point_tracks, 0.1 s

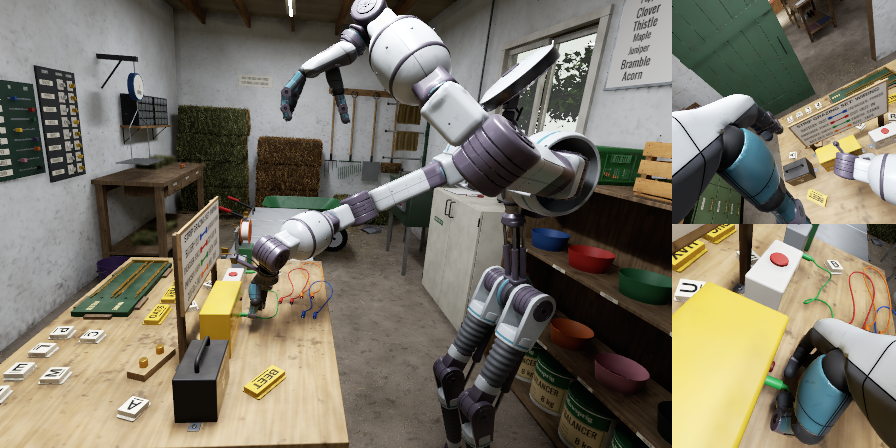R -264 294 1182, -22 98 -1, -7 -1 100, 11, tips 24 36 133, 26 81 135, 9 54 93. L -46 -266 912, -6 96 27, 97 0 23, 119, tips 21 14 152, 30 -130 154, 6 -130 154. Base. Camera 643, 6 -96 -26
0: (260.0, 279.0, 1.182)
1: (250.8, 317.3, 1.166)
2: (252.3, 314.8, 1.197)
3: (0.024, 0.036, 0.133)
4: (0.026, 0.081, 0.135)
5: (0.009, 0.054, 0.093)
10: (318.4, 61.0, 0.880)
11: (343.6, 115.9, 0.928)
12: (287.5, 112.2, 0.896)
13: (0.021, 0.014, 0.152)
14: (0.030, -0.130, 0.154)
15: (0.006, -0.130, 0.154)
base: (0.000, 0.000, 0.000)

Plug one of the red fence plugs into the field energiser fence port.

0: (262.0, 279.3, 1.182)
1: (252.9, 317.7, 1.166)
2: (254.4, 315.1, 1.197)
4: (0.026, 0.080, 0.135)
10: (318.5, 60.9, 0.880)
11: (343.6, 115.7, 0.928)
12: (287.5, 112.0, 0.896)
